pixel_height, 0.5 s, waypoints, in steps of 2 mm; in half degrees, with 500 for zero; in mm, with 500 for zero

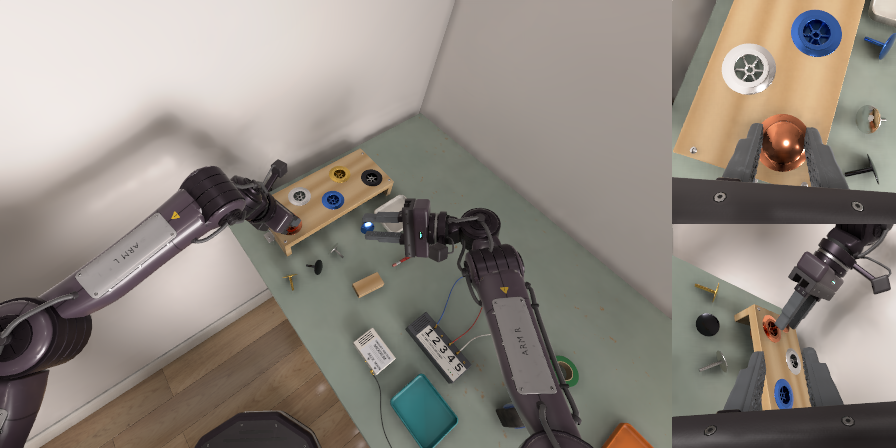R 92 571 330, -91 34 22, -20 -85 48, 33. L -90 646 399, 32 87 38, 75 1 -66, 36. Camera 1544, 3 86 51, 100 -4 0

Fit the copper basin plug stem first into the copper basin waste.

R369226486 L288218443500500500464
